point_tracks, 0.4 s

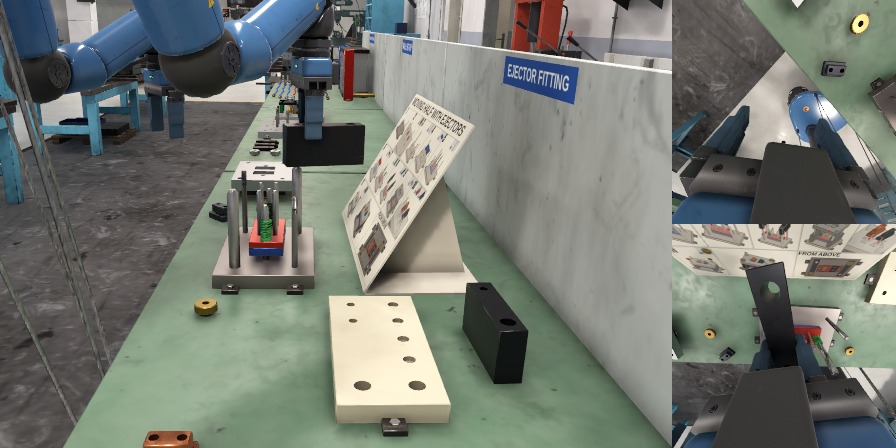R -45 -162 1065, -2 95 30, 28 29 -91, 34. L -357 -200 1299, -2 95 31, 60 26 -75, 94. Base. Camera 398, 2 -95 -31
0: (310.0, 57.5, 1.029)
1: (305.5, 127.0, 1.090)
2: (313.1, 131.8, 1.041)
10: (161.8, 69.3, 1.262)
11: (176.4, 131.8, 1.256)
12: (155.0, 124.1, 1.342)
base: (0.000, 0.000, 0.000)

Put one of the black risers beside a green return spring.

0: (268.7, 52.1, 1.077)
1: (269.3, 119.2, 1.134)
2: (270.1, 122.8, 1.092)
10: (161.4, 69.2, 1.262)
11: (176.2, 131.7, 1.256)
12: (154.8, 124.0, 1.342)
